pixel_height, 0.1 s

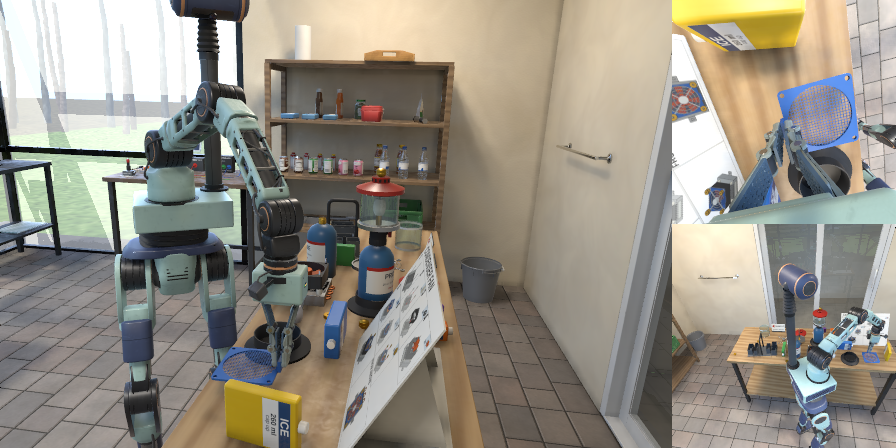R -96 494 824, 0 100 -1, -99 0 13, 5. Base. Camera 573, 1 26 97, 100 -3 0

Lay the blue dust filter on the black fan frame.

R280334099501468501496 B500500500
